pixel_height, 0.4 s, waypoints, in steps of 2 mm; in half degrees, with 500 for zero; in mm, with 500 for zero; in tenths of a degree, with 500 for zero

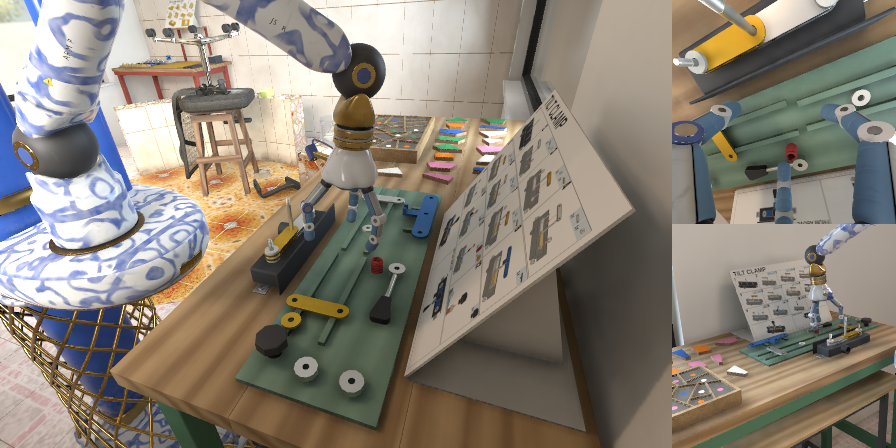R -3 325 513, -12 99 -5, 95 13 28, 99, tips 0 -61 147, 47 27 147, -49 28 147. Base. Camera 1246, -3 52 85, 100 6 0

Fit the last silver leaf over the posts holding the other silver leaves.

R369199459504445493481t500513500i493496500m509495500 B500500500
